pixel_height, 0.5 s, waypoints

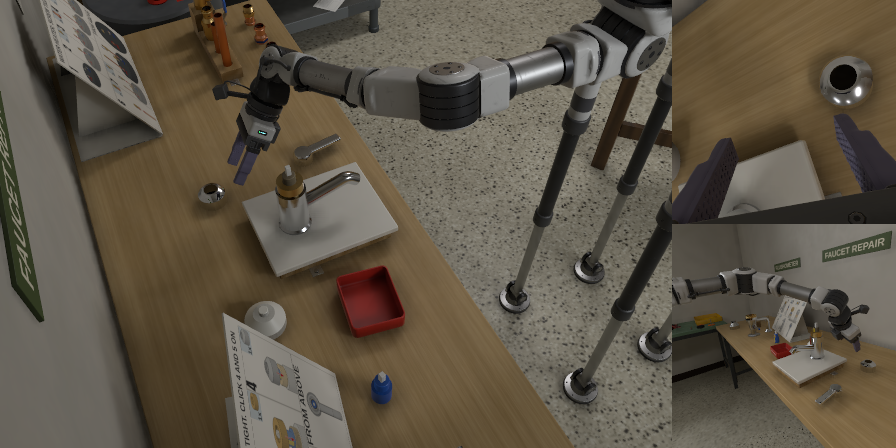R -235 946 912, -45 80 -40, -28 30 91, 75. Base. Camera 1068, -3 78 63, 100 4 0

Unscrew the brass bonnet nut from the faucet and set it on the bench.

R270159197507576439500 B500500500
